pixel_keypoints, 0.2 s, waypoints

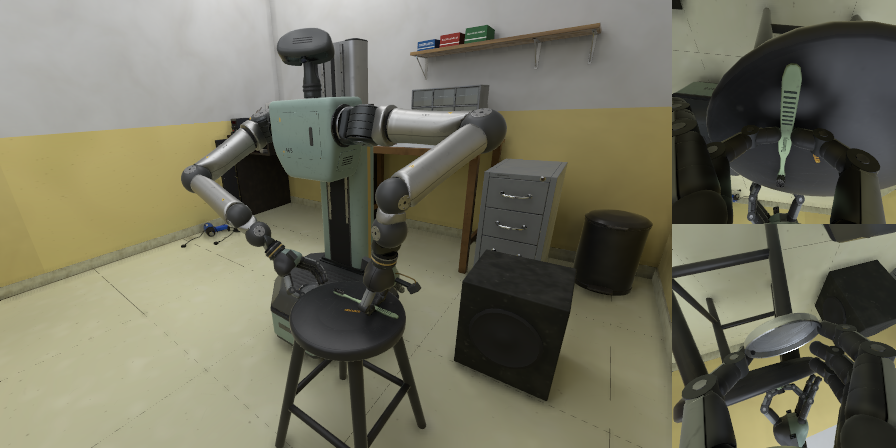R -69 195 953, 71 70 2, 53 -56 64, 60, tips 0 -42 145, 23 44 147, 0 36 147, -23 36 147. L 97 211 796, -8 85 52, -63 36 -68, 8, tips 0 16 128, 23 -99 133, 0 -10 130, -23 -99 133. Camera 933, -5 -94 -35

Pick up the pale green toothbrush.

R449553500470606503483582497t500503500i500495500m500500500r500500500 L544564495535622499539616492t500497498i500501501m500505498r500501501
